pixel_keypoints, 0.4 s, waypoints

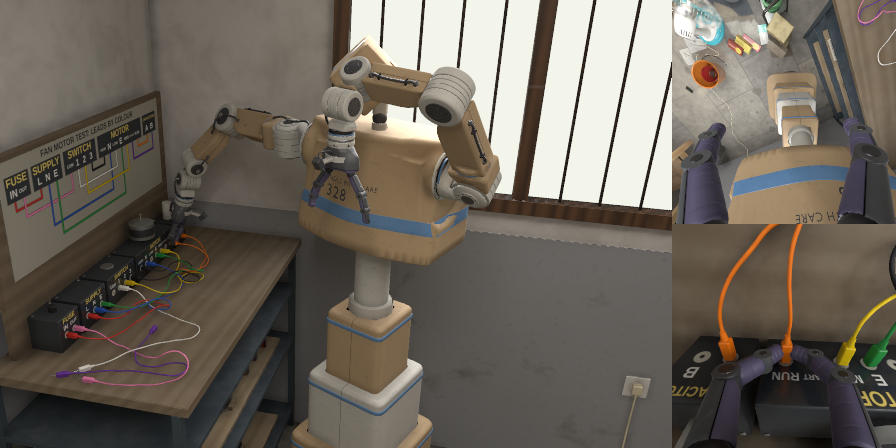R -551 57 2241, -29 86 42, -20 37 -90, 5, tips 0 -8 144, 0 13 145. L 6 -33 1457, -3 92 39, -81 -25 54, 126, tips 0 75 146, 0 -74 147. Base. Camera 981, 3 -92 -38

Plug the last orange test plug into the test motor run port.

R347479500341522498339525502t500530480i500455468 L501399501474465501527488501 B500500500
